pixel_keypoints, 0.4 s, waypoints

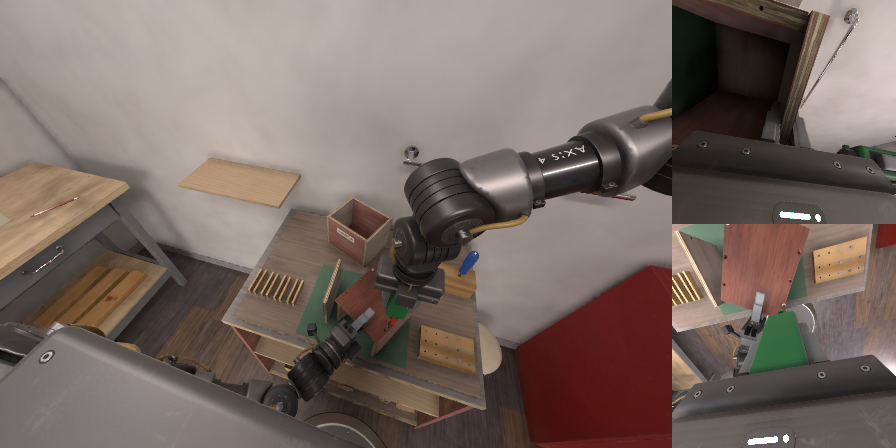R 128 162 507, 0 68 74, 96 21 -20, 42. L 89 243 660, 73 -50 47, 0 -69 -73, 11. Base. Camera 806, 0 -69 -73

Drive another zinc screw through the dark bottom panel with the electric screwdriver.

R577561474550605476575615479 L499684501532632506532637494 B500500500
